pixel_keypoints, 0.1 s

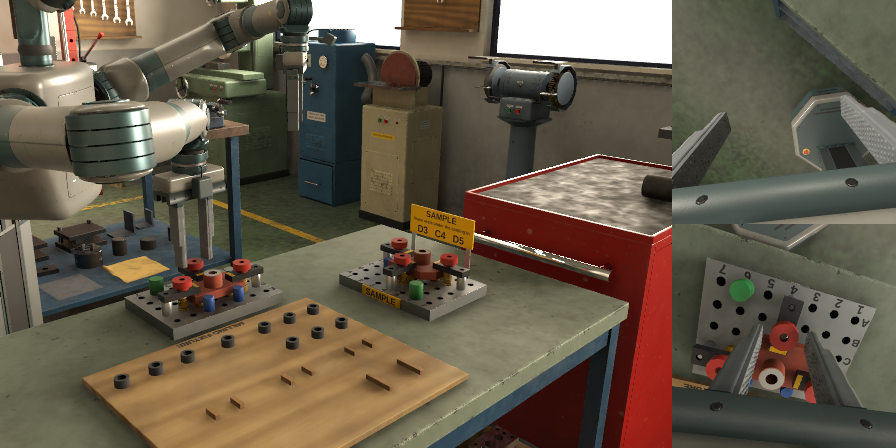R -268 61 1276, -1 95 31, 63 -23 74, 49. L -99 -251 1654, -1 95 31, -2 31 -95, 128. Base. Camera 540, 1 -95 -31

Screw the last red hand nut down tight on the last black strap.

R355420486334525474380503498 L458270500 B500500500
